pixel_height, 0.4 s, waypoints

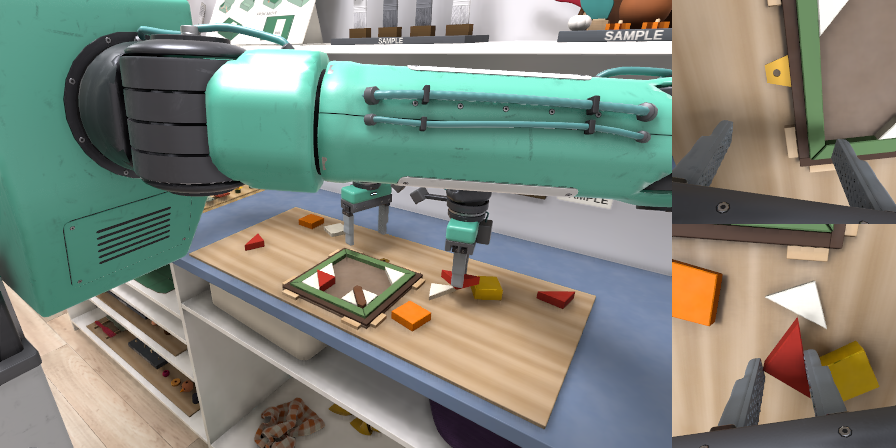R 223 409 672, 0 100 0, 41 0 91, 35. L 62 417 873, 0 100 0, -83 0 -56, 86. Base. Camera 484, -1 41 91, 100 2 0

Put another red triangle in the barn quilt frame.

R420264074500551500491 L341219057500448500500 B500500500
